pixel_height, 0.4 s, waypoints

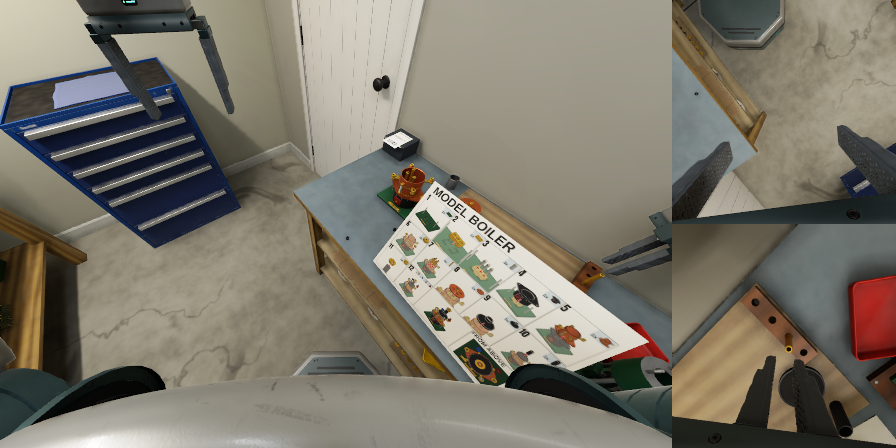R 713 527 256, -10 99 3, -26 0 -97, 21. L -279 215 438, 0 100 0, -99 0 -16, 128. Base. Camera 657, 0 80 59, 100 0 0

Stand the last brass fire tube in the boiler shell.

R615269119500504500500 L191107443 B500500500
